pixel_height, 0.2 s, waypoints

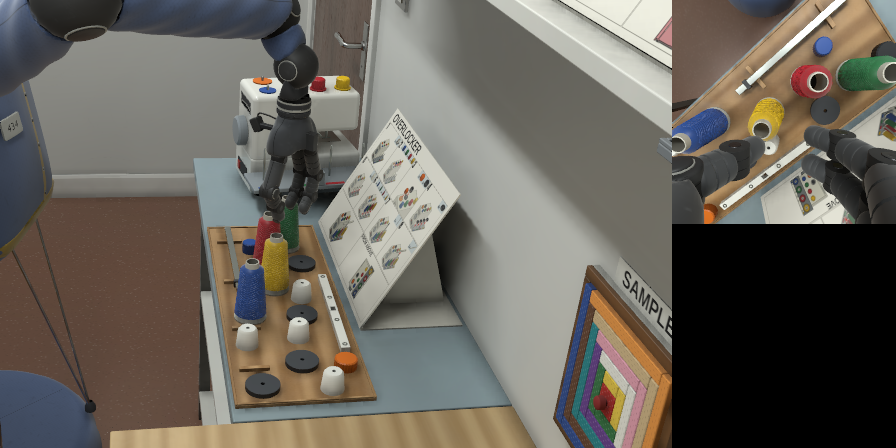R -31 736 1541, 0 100 0, 54 0 84, 36, tips 0 -30 176, 15 28 178, -15 29 178. Base. Camera 905, 3 45 89, 100 -8 0

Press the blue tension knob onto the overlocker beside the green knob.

R275187185501493501501t500500500i500500500m500500500 B500500500
